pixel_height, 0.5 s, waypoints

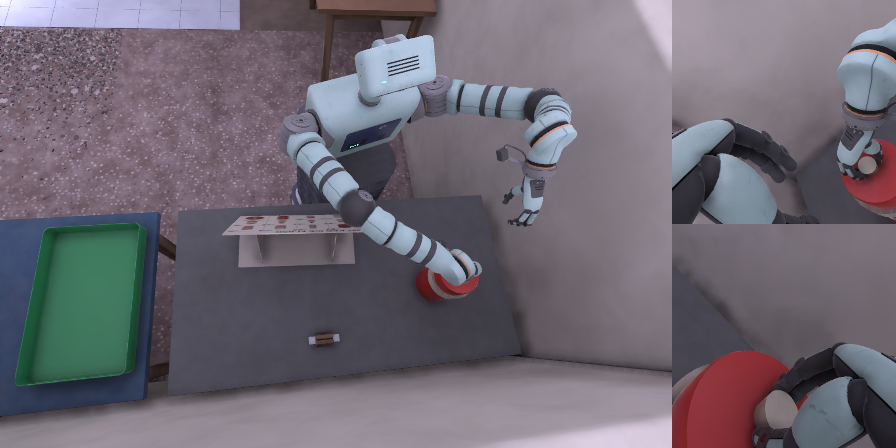R 477 943 181, 2 100 0, 99 -2 10, 24, tips 14 22 104, 20 58 105, 6 59 105. L 503 701 289, 0 100 0, -22 0 98, 39, tips 13 -13 104, 20 -65 106, 5 -65 105. Base. Camera 1172, 9 94 32, 100 -10 0

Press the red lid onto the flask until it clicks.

R457272214500500500486t502515495i499491498m500491497 L510211471500500500501t500501500i500499500m500500500 B500501501
